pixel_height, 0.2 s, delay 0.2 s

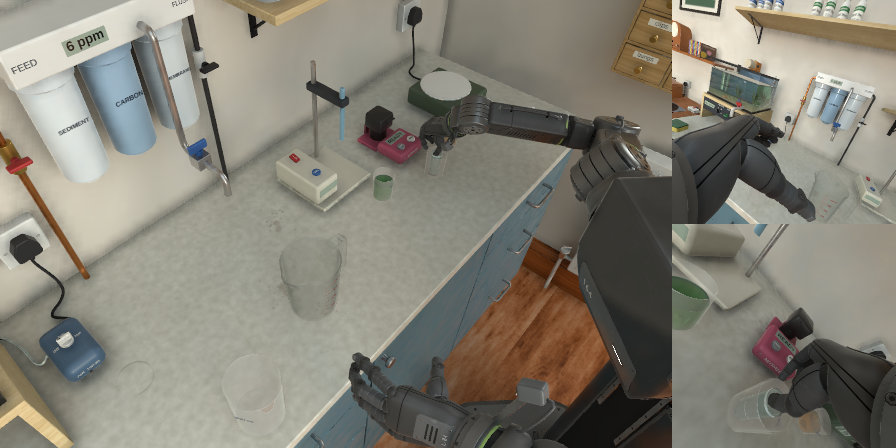R 242 854 1007, 7 99 13, -67 -5 74, 10, tips 13 23 105, 13 55 105, 5 37 62, -8 34 55, -18 33 50. L 75 571 279, -14 45 88, 98 16 7, 81, tips 13 10 103, 18 -89 104, 3 -89 105, -11 -90 102, -24 -88 86. Camera 923, 0 75 66, 100 0 0

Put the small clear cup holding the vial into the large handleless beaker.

R429149067500500500496t500506500i500497500m500500500r500500500l500500500 L397363352500500500500
